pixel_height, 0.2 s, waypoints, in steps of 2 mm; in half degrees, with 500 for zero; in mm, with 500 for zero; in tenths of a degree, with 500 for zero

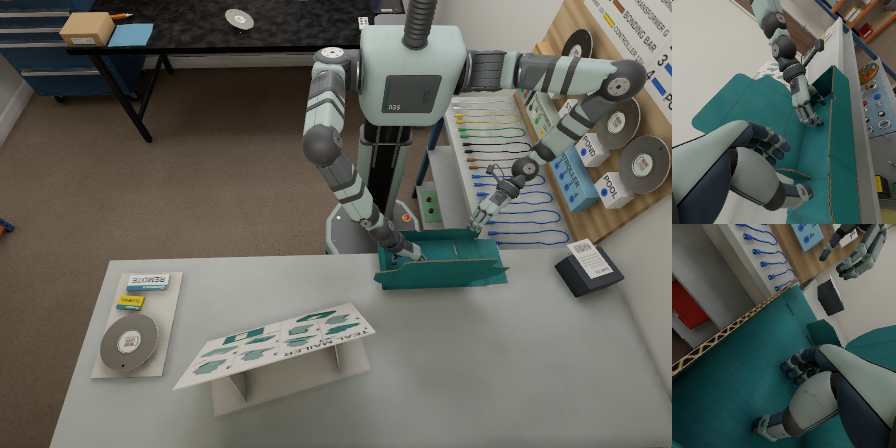R 222 999 443, 0 99 -16, 100 -1 -5, 61, tips 11 3 105, 17 78 105, 3 76 105, -11 77 102. L 423 903 529, -21 93 -28, 71 35 61, 44, tips 12 -11 105, 17 -68 105, 3 -68 105, -11 -68 102. Base. Camera 1874, 0 86 50, 100 0 0

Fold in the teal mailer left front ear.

R403263431501500501499t502501500i500497501m500500500r500500500 L470226462504491507501t500500500i500500500m500500500r500500500 B500500500
